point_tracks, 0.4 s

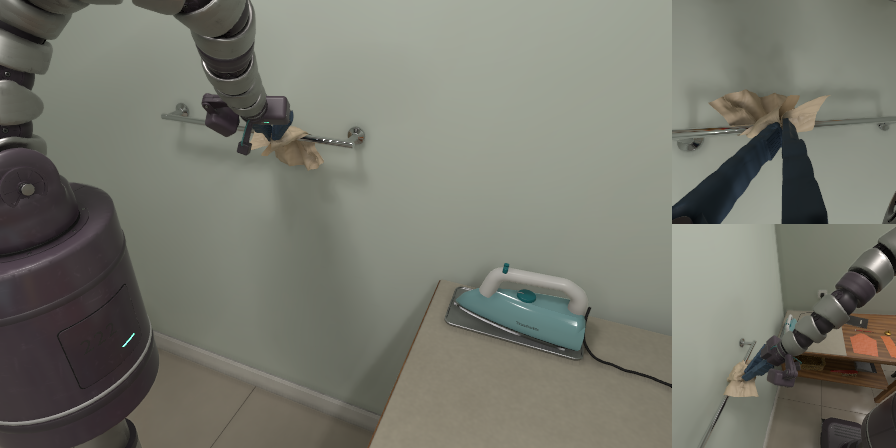R -160 -228 1164, 9 12 99, -100 -3 9, 1. Camera 1599, -2 -86 -52
0: (259.4, 115.7, 1.045)
1: (275.3, 132.5, 1.163)
2: (267.1, 132.4, 1.165)

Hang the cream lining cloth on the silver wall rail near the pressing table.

0: (259.2, 126.0, 1.064)
1: (277.1, 142.3, 1.180)
2: (269.4, 141.9, 1.183)
